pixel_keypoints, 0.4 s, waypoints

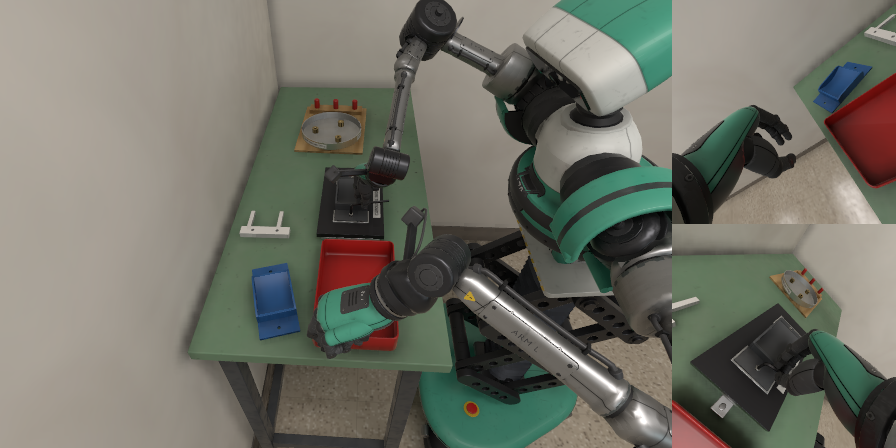R 65 -53 934, 1 68 73, -17 -72 67, 0, tips 15 38 124, 24 54 125, 6 53 126, -10 43 56, -22 41 51. L 13 167 578, 2 71 70, 100 4 -7, 21, tips 15 -29 124, 24 -65 125, 6 -64 125, -10 -40 66, -22 -39 60. Base. Camera 695, -2 -71 -71

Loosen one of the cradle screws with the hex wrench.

R529404504527468504524460503t502515494i498493497m500491495r500500500l500500500 L508594501521668501496665500t500500500i500501500m500500500r500500500l500500500 B500500500
